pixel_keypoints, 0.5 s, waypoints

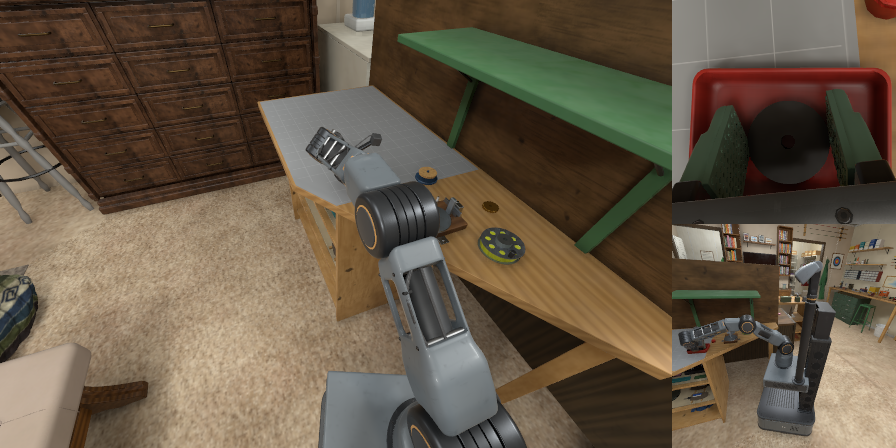R 89 -133 783, 62 30 72, 41 66 -63, 53. Base. Camera 504, 0 -69 -73

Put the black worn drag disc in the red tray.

R504403501522420506536444494 B500500500
